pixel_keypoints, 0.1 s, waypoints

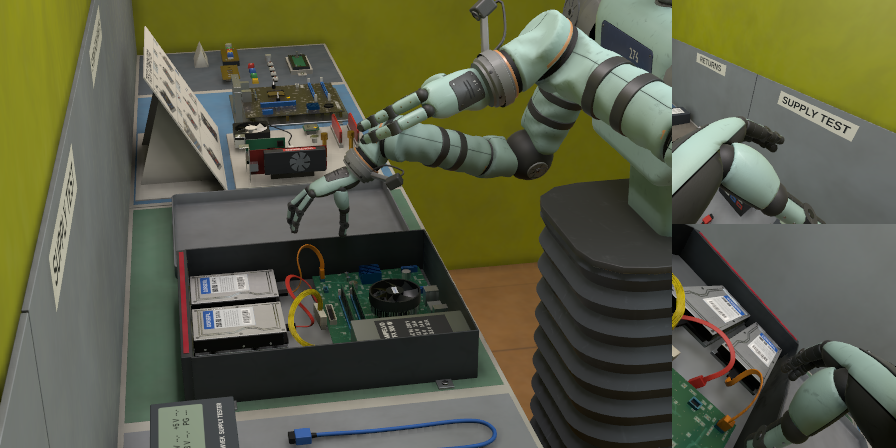R -29 8 1910, -18 91 38, -97 -11 -21, 71, tips 12 -3 105, 18 81 105, 3 81 105. L 54 -120 1263, -81 29 51, 41 -35 84, 81, tips 13 10 103, 18 -89 104, 3 -89 105. Base. Camera 898, -2 -91 -41

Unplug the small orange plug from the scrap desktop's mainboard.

R494438507506538506459530508t500504500i500495500m500495500 L639284499563323500530359500 B501500500
